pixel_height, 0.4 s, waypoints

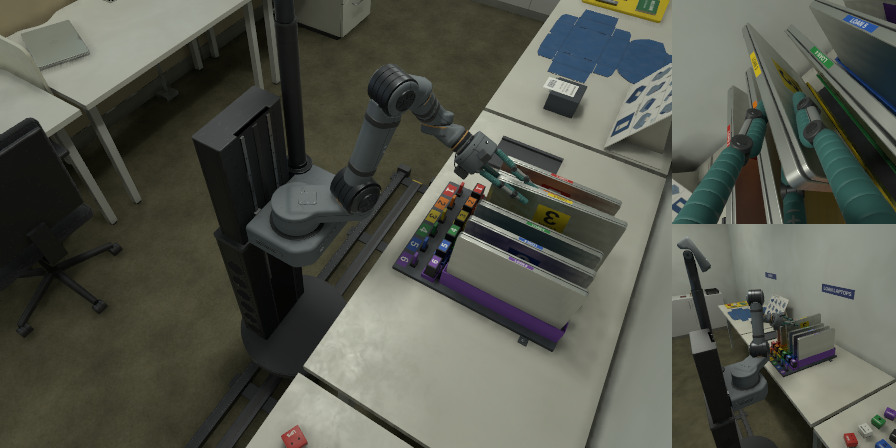R 495 939 820, 78 38 -50, -54 0 -84, 31. Base. Camera 1192, 0 79 61, 100 0 0

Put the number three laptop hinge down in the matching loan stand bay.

R510186256500500501469 B500500500
